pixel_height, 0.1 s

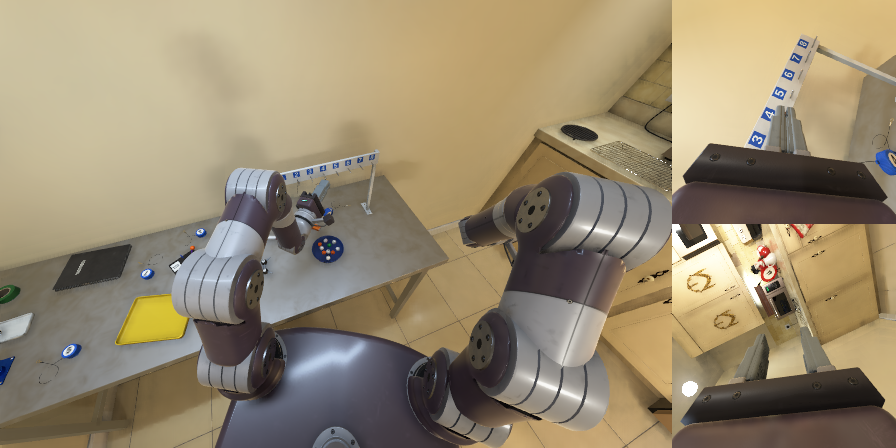R 529 443 351, 96 19 22, -23 96 18, 46. L -38 500 568, 41 -19 89, 24 97 9, 2. Base. Head 9 51. Camera 776, 0 78 63, 100 0 0

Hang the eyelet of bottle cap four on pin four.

R545224333 L323183277500500500498 B500500500 E499500
